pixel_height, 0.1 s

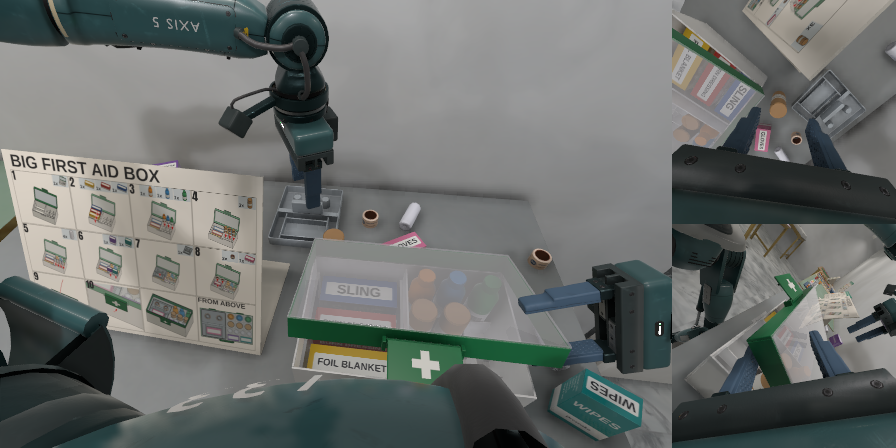R 229 357 164, -95 30 -4, -28 -84 46, 63. L -46 320 376, -2 100 1, -37 -1 93, 58. Base. Head 21 47. Camera 554, 0 73 68, 100 0 0

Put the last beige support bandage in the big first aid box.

R535330197500500500499 L320203188501480499500 B500500500
